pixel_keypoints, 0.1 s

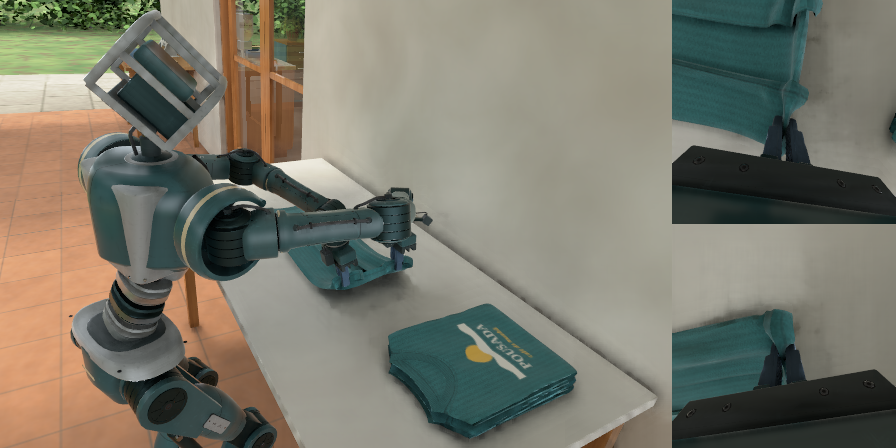R 173 116 1321, 3 87 50, 47 43 -78, 7. L 21 150 1236, 15 83 54, 47 42 -78, 7. Base. Camera 757, 6 -89 -45

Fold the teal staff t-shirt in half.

R562492493557544490562549495 L499514493508572495506567490 B500500500
